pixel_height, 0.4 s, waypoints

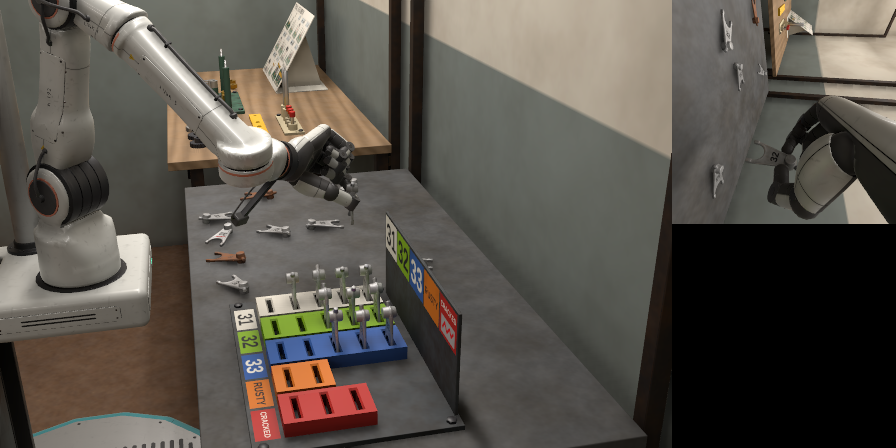R 27 509 1375, 81 54 20, -13 -17 98, 8, tips 25 44 154, 26 84 157, 9 64 89, -15 60 80, -31 60 72. Base. Camera 665, -1 38 92, 100 2 0

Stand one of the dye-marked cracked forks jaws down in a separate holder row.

R348194178495500451492t501511496i502490495m500500500r500500500l501499500 B500500500
